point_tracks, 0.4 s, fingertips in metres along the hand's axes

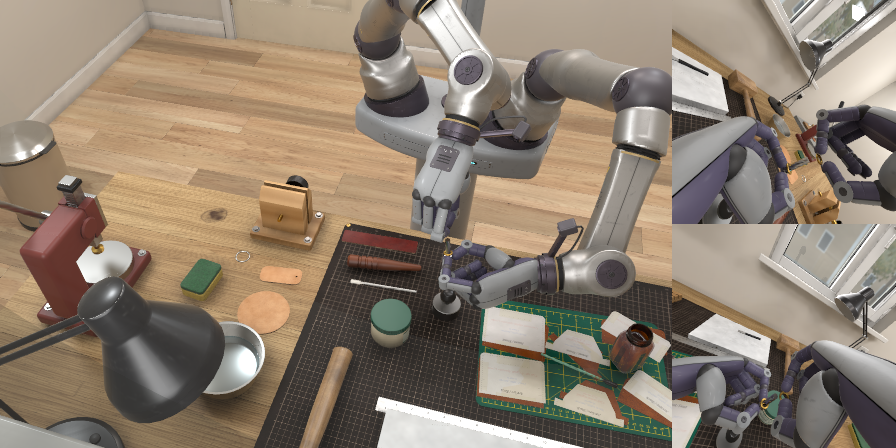R 169 19 976, 2 80 60, -53 51 -67, 0, tips 17 36 114, 24 61 114, 5 33 88, -11 29 79. L 175 52 1007, -74 -40 55, 64 -66 39, 0, tips 17 -40 114, 24 -60 115, 6 -32 79, -11 -28 71. Camera 900, -2 -70 -71
0: (448.0, 170.4, 0.905)
1: (443.8, 231.5, 0.983)
2: (438.5, 238.1, 0.970)
3 thumb: (0.017, 0.036, 0.114)
4 index: (0.024, 0.061, 0.114)
5 middle: (0.005, 0.033, 0.088)
6 ring: (-0.011, 0.029, 0.079)
10: (507.0, 287.9, 0.942)
11: (445.4, 250.5, 1.011)
12: (438.4, 258.8, 1.003)
13 thumb: (0.017, -0.040, 0.114)
14 index: (0.024, -0.060, 0.115)
15 middle: (0.006, -0.032, 0.079)
16 ring: (-0.011, -0.028, 0.071)

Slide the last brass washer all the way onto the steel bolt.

0: (455.7, 175.7, 0.902)
1: (449.7, 236.7, 0.980)
2: (444.5, 243.3, 0.967)
3 thumb: (0.017, 0.037, 0.112)
4 index: (0.024, 0.057, 0.113)
10: (507.1, 287.8, 0.942)
11: (445.4, 250.5, 1.011)
12: (438.4, 258.8, 1.003)
13 thumb: (0.017, -0.047, 0.107)
14 index: (0.024, -0.053, 0.112)
15 middle: (0.005, -0.033, 0.079)
